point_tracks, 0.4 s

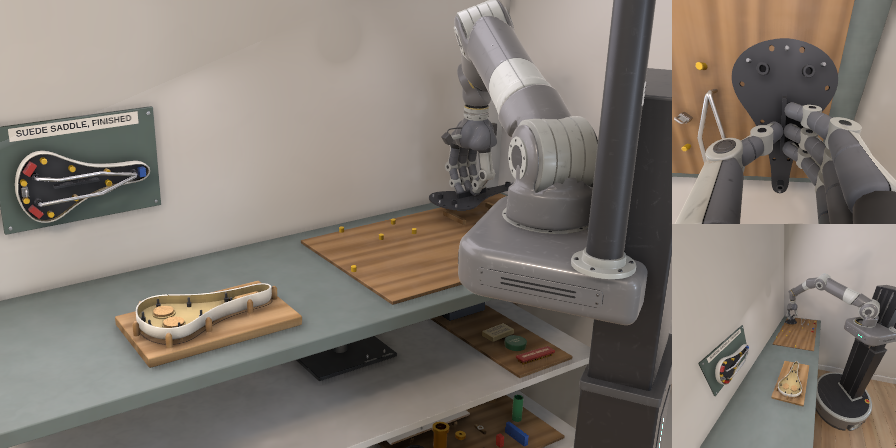R 339 -95 2171, 0 93 37, -53 -31 79, 0, tips 0 -13 175, 30 10 178, 0 10 177, -30 10 178. Base. Camera 803, -1 -93 -37
0: (473.8, 138.3, 2.127)
1: (473.7, 185.9, 2.164)
2: (468.4, 183.7, 2.179)
3: (0.000, -0.013, 0.175)
4: (0.030, 0.010, 0.178)
5: (0.000, 0.010, 0.177)
6: (-0.030, 0.010, 0.178)
base: (0.000, 0.000, 0.000)

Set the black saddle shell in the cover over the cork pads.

0: (473.8, 134.4, 2.124)
1: (473.8, 182.2, 2.160)
2: (468.5, 180.0, 2.176)
3: (0.000, 0.009, 0.164)
4: (0.030, -0.003, 0.173)
5: (0.000, 0.000, 0.173)
6: (-0.030, -0.002, 0.173)
base: (0.000, 0.000, 0.001)
